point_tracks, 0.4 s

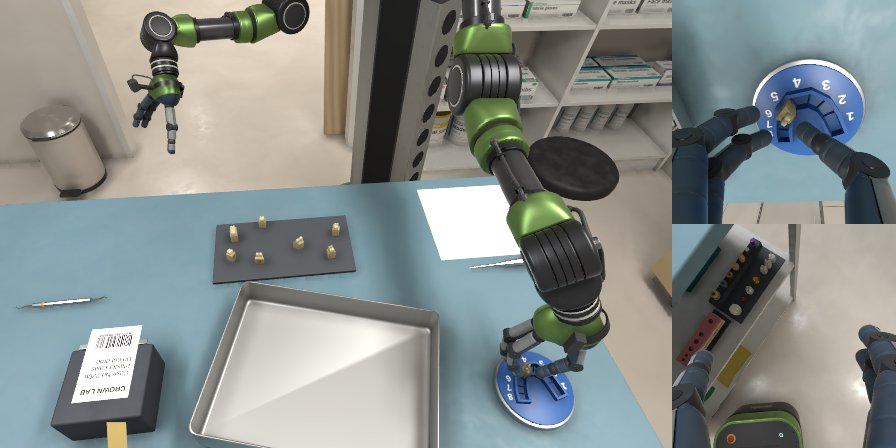R -448 -223 1064, -36 84 41, -71 -53 46, 126, tips 0 -75 146, 12 74 147, -12 74 147. L 307 225 674, -17 74 65, 96 28 -7, 26, tips 0 19 145, 12 -30 146, -12 -18 147. Base. Camera 703, 3 -66 -75
0: (164.3, 86.6, 1.015)
1: (170.4, 146.6, 1.031)
2: (139.8, 121.0, 1.098)
3: (0.000, -0.075, 0.146)
4: (0.012, 0.074, 0.147)
5: (-0.012, 0.074, 0.147)
10: (570.0, 320.8, 0.596)
11: (544.3, 370.2, 0.672)
12: (515.6, 361.6, 0.675)
13: (0.000, 0.019, 0.145)
14: (0.012, -0.030, 0.146)
15: (-0.012, -0.018, 0.147)
base: (0.000, 0.000, 0.000)

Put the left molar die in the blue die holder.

0: (164.2, 86.6, 1.015)
1: (170.4, 146.5, 1.031)
2: (139.8, 121.0, 1.098)
10: (531.4, 285.4, 0.577)
11: (519.0, 345.7, 0.645)
12: (488.2, 339.3, 0.650)
13: (0.000, 0.020, 0.146)
